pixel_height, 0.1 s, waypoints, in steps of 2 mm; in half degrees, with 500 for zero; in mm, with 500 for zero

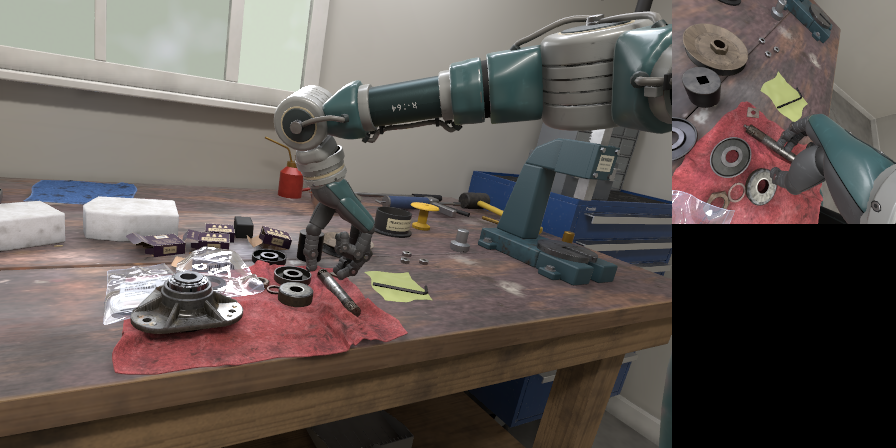R 22 235 621, -18 98 -7, 91 19 36, 31, tips 15 24 124, 23 70 125, 6 70 125, -10 40 66, -22 39 59. Camera 1147, 4 26 96, 99 -15 0

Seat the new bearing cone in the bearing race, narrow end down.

R327263456500500500501t500499500i501499501m500500500l500500500
